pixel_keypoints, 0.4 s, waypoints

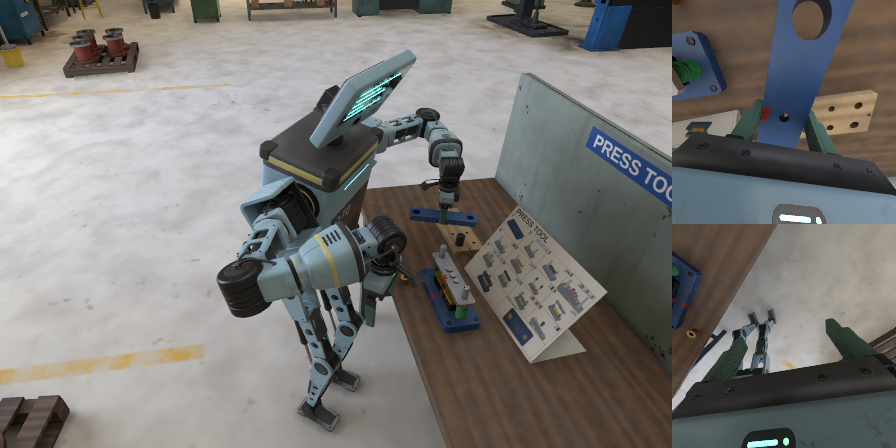R 107 193 1033, 1 80 60, -46 53 -71, 110. L 398 -30 1600, 1 80 60, 21 -59 78, 56. Base. Camera 1087, 0 -80 -60

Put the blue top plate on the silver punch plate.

R546563500553592500532646500 L612458438610494436603507445 B500500500
